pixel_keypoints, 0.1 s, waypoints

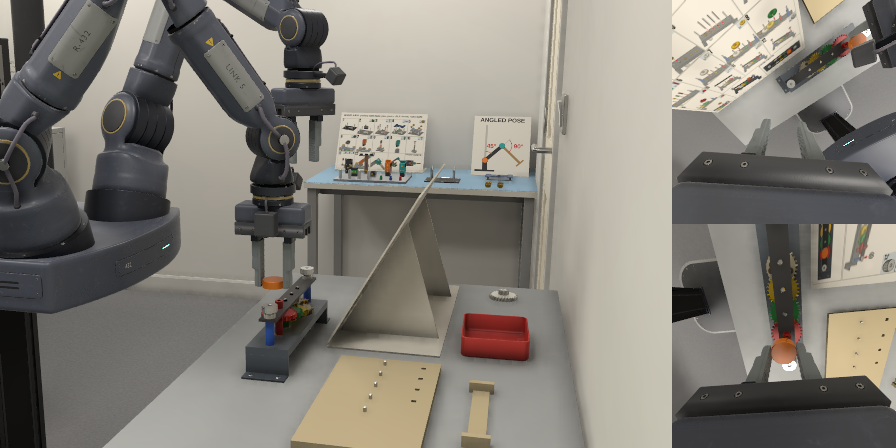R -98 87 1228, -1 98 20, 97 6 -22, 35. L -60 -123 1408, -1 98 21, -80 12 -60, 38. Base. Camera 1257, 1 -98 -21

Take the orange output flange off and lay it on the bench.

R422469480417582477429583484 L467326500453427509481426491 B500500500
